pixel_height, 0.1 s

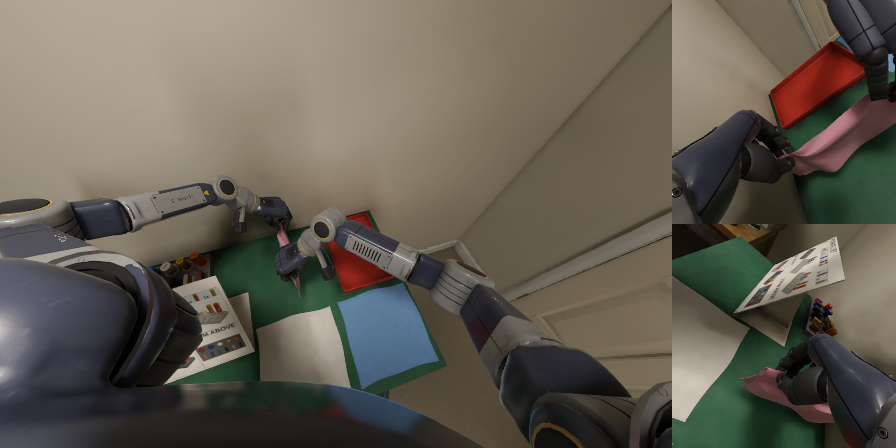R -120 639 245, 0 100 0, -97 0 -25, 0, tips 17 51 120, 22 62 126, 4 58 125, -13 53 122, -28 55 109. L -186 636 417, -1 100 2, -94 0 -33, 1, tips 16 -41 124, 22 -56 126, 4 -56 126, -12 -49 121, -28 -51 109. Base. Head 12 56. Camera 795, 0 83 56, 100 0 0

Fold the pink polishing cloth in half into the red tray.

R299271166500500500500t500508496i499485495m500495497r500500500l500500500 L284222171503500501499t502480491i499513495m501506497r500500500l500500500 B500500500
